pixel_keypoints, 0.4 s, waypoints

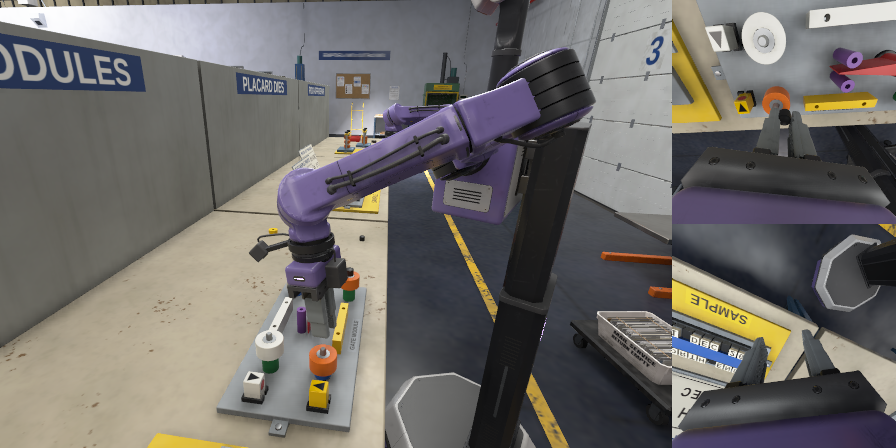R 220 -213 1363, -2 94 35, 46 32 -83, 50. L -20 163 552, 12 95 30, 40 -32 86, 17. Base. Camera 1307, 2 -94 -35

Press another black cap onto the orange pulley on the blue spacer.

R556374500 L477561482490658469484669495
